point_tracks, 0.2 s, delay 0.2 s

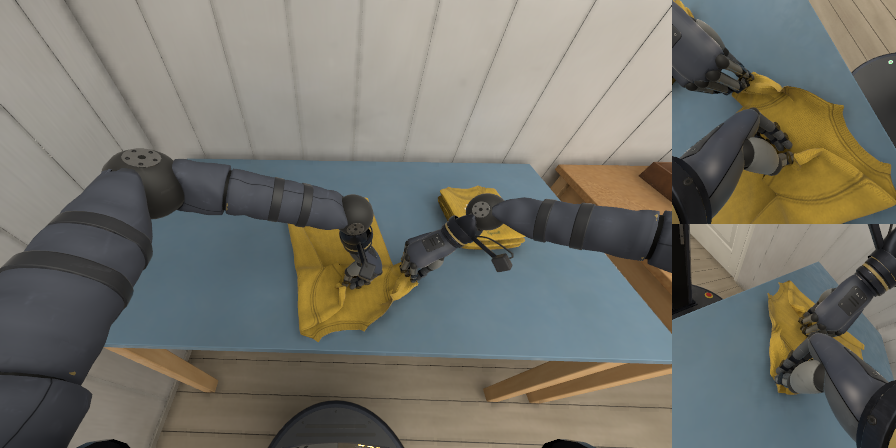R 198 131 620, 0 67 74, -98 13 -12, 0, tips 14 41 125, 18 54 126, 3 52 125, -12 47 122, -28 49 110. L 34 143 606, -46 65 60, -87 -21 -44, 5, tips 14 -37 124, 20 -55 125, 4 -60 125, -13 -61 123, -28 -61 110. Base. Head 0 48. Camera 573, 0 -67 -74
0: (428.5, 247.1, 0.531)
1: (419.0, 275.4, 0.621)
2: (411.3, 276.7, 0.619)
3: (0.014, 0.041, 0.125)
4: (0.018, 0.054, 0.126)
5: (0.003, 0.052, 0.125)
6: (-0.012, 0.047, 0.122)
7: (-0.028, 0.049, 0.110)
10: (377.3, 253.7, 0.533)
11: (344.8, 281.7, 0.600)
12: (353.7, 282.9, 0.611)
13: (0.014, -0.037, 0.124)
14: (0.020, -0.055, 0.125)
15: (0.004, -0.060, 0.125)
16: (-0.013, -0.061, 0.123)
17: (-0.028, -0.061, 0.110)
base: (0.000, 0.000, 0.000)
head: (0.000, 0.838)

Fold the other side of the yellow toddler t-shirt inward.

3: (0.018, 0.067, 0.115)
4: (0.019, 0.038, 0.120)
5: (0.004, 0.046, 0.123)
10: (377.3, 253.7, 0.533)
11: (341.2, 281.3, 0.596)
12: (357.1, 283.3, 0.616)
13: (0.015, -0.026, 0.124)
14: (0.021, -0.066, 0.125)
15: (0.004, -0.067, 0.125)
16: (-0.013, -0.067, 0.122)
17: (-0.027, -0.069, 0.109)
head: (-0.001, 0.837)
